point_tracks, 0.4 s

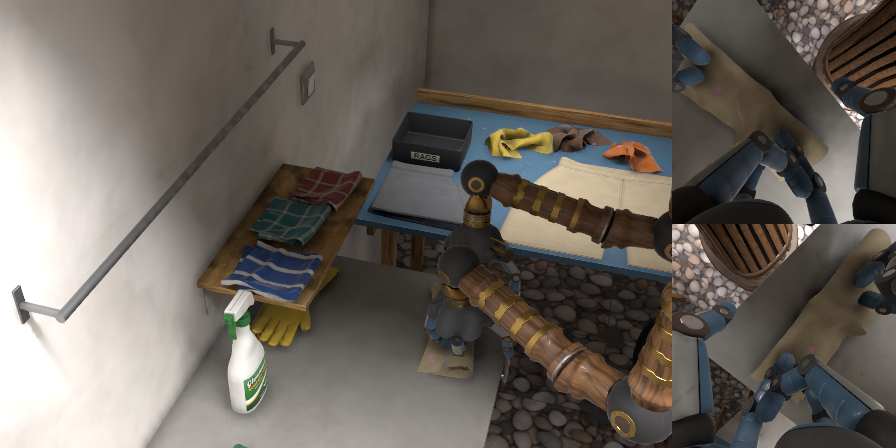R 308 161 1893, 0 91 41, -96 -11 25, 109, tips 0 -97 179, -25 0 113, -1 32 178, 7 0 165. L 269 256 1779, 14 63 77, 96 11 -26, 110, tips 0 97 179, -26 0 113, 0 -32 179, 6 0 164. Base. Camera 2206, -1 -81 -59
0: (474.0, 246.1, 1.844)
1: (499.5, 297.4, 1.877)
2: (442.3, 290.0, 1.909)
3: (0.000, -0.097, 0.179)
4: (-0.025, 0.000, 0.113)
5: (-0.001, 0.032, 0.178)
6: (0.007, 0.000, 0.165)
10: (460.1, 312.5, 1.687)
11: (491.9, 347.4, 1.762)
12: (431.1, 338.8, 1.796)
13: (0.000, 0.097, 0.179)
14: (-0.026, 0.000, 0.113)
15: (0.000, -0.032, 0.179)
16: (0.006, 0.000, 0.164)
base: (0.000, 0.000, 0.000)

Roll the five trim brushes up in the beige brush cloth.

0: (475.9, 246.9, 1.843)
1: (501.7, 298.2, 1.876)
2: (444.0, 290.9, 1.909)
3: (0.000, -0.098, 0.179)
4: (-0.026, 0.000, 0.114)
5: (0.000, 0.033, 0.180)
6: (0.007, 0.000, 0.164)
10: (462.4, 313.0, 1.687)
11: (494.3, 347.9, 1.763)
12: (433.4, 339.3, 1.796)
15: (0.000, -0.033, 0.179)
16: (0.007, 0.000, 0.165)
